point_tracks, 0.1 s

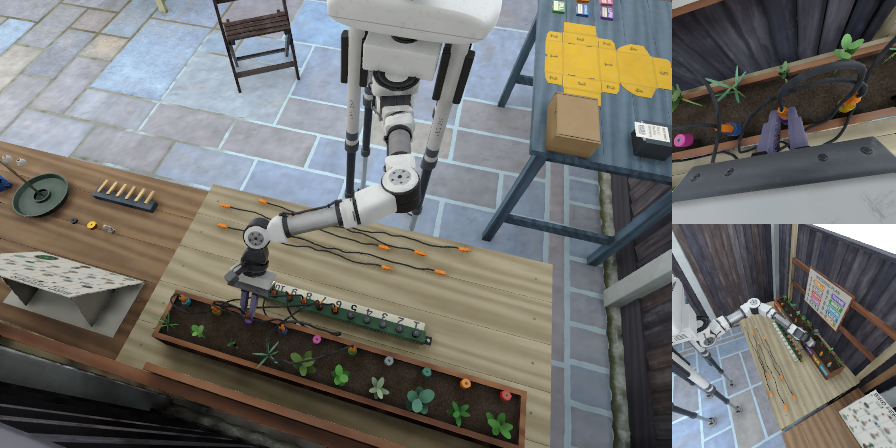R -231 230 1013, -19 93 32, -95 -25 16, 12. Base. Camera 1151, -2 -50 -86
0: (252.5, 270.1, 0.974)
1: (252.5, 312.5, 1.010)
2: (241.3, 308.9, 1.015)
base: (0.000, 0.000, 0.000)

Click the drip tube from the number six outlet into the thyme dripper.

0: (253.0, 271.0, 0.979)
1: (250.9, 312.5, 1.016)
2: (243.9, 310.3, 1.020)
